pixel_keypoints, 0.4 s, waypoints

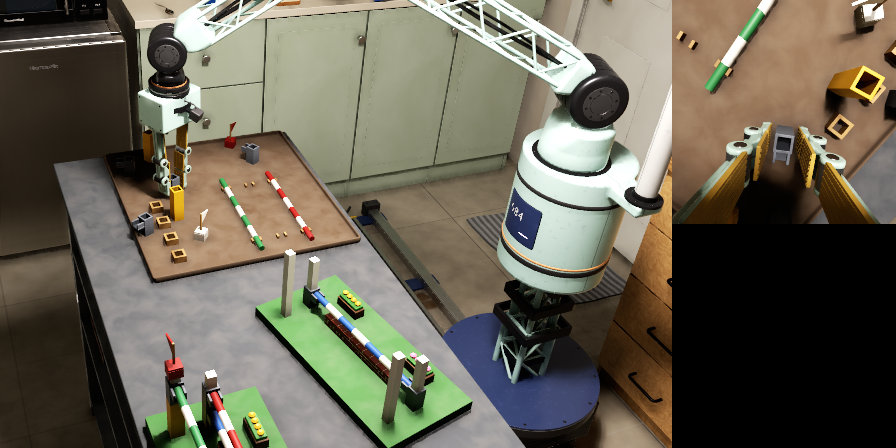R -389 -103 1967, -8 81 58, -59 43 -68, 38. Base. Camera 1122, 9 -81 -58

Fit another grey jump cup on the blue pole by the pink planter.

R335369500342430496332438504 B500500500
